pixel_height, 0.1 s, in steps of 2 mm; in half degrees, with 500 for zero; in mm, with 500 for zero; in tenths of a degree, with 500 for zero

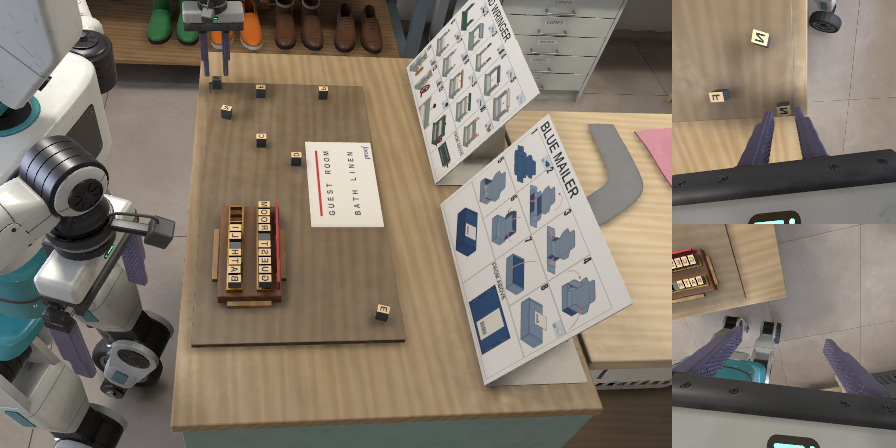R -211 716 420, 0 100 0, -25 0 -97, 128. L -190 951 1248, 0 100 -1, -99 0 -17, 32. Base. Camera 1893, 8 76 64, 100 -10 0

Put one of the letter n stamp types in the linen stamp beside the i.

R111318589 L215068471501499500500 B500500500
